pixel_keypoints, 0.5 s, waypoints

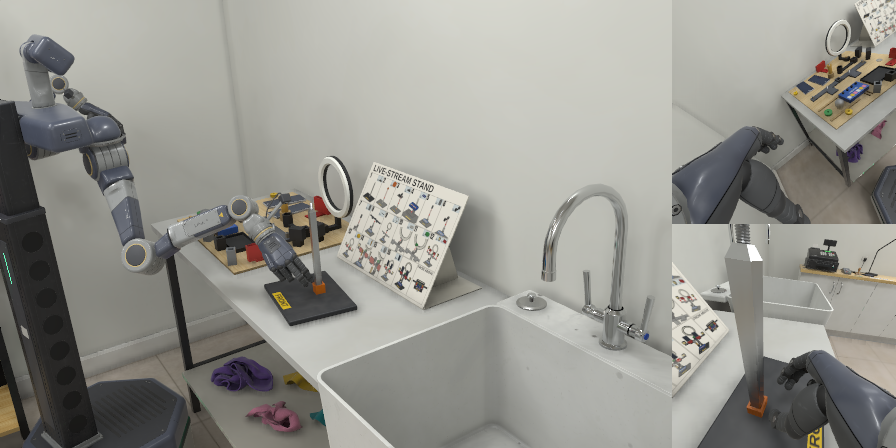R -81 135 1782, 54 72 43, 32 30 -90, 35, tips 14 22 124, 23 72 125, 6 71 125, -10 40 66, -22 39 60. L -825 -303 2464, 13 97 20, -93 19 -30, 96, tips 15 12 123, 21 -106 124, 4 -106 125, -13 -107 122, -28 -104 102. Base. Camera 828, -8 -93 -36

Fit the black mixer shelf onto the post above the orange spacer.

R423505539435544549452551557t501496500i500504500m500505500r500501499l500500500 L263322500
